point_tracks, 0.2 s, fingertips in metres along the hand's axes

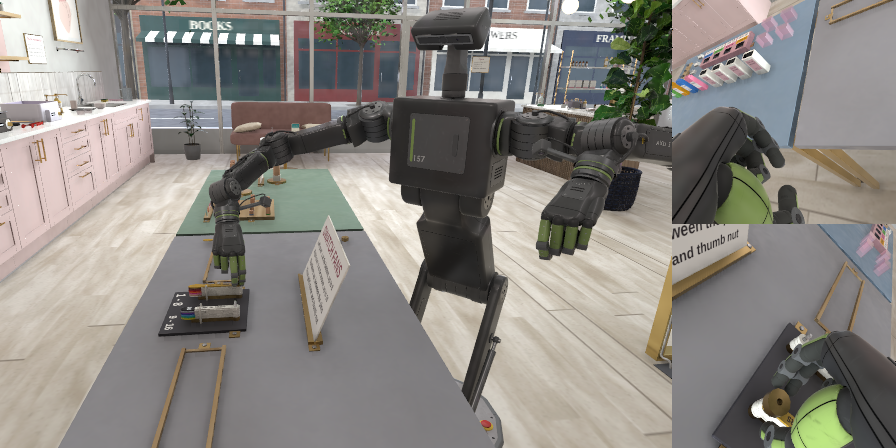R -248 134 1147, -3 94 33, 26 32 -91, 32, tips 15 23 124, 24 70 125, 6 70 125, -10 40 66, -22 39 59. L 365 59 766, -2 95 31, 74 -20 65, 8, tips 17 -30 107, 18 -64 108, 7 -43 74, -10 -40 66, -22 -39 60. Base. Camera 561, 2 -95 -32
0: (234.2, 231.5, 1.107)
1: (235.7, 271.9, 1.170)
2: (237.1, 280.8, 1.123)
3 thumb: (0.015, 0.023, 0.124)
4 index: (0.024, 0.070, 0.125)
5 middle: (0.006, 0.070, 0.125)
6 ring: (-0.010, 0.040, 0.066)
7 little: (-0.022, 0.039, 0.059)
10: (564.5, 188.9, 0.729)
11: (555.4, 256.3, 0.775)
12: (548.1, 260.4, 0.757)
13 thumb: (0.017, -0.030, 0.107)
14 index: (0.018, -0.064, 0.108)
15 middle: (0.007, -0.043, 0.074)
16 ring: (-0.010, -0.040, 0.066)
17 little: (-0.022, -0.039, 0.060)
base: (0.000, 0.000, 0.000)

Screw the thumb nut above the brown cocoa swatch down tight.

0: (234.5, 231.4, 1.108)
1: (232.5, 273.1, 1.164)
2: (240.7, 279.5, 1.130)
3 thumb: (0.015, 0.028, 0.124)
4 index: (0.024, 0.066, 0.125)
5 middle: (0.006, 0.066, 0.125)
6 ring: (-0.010, 0.040, 0.065)
7 little: (-0.021, 0.039, 0.060)
10: (564.6, 188.9, 0.729)
11: (555.5, 256.3, 0.776)
12: (548.2, 260.4, 0.757)
15 middle: (0.007, -0.044, 0.073)
17 little: (-0.021, -0.040, 0.059)
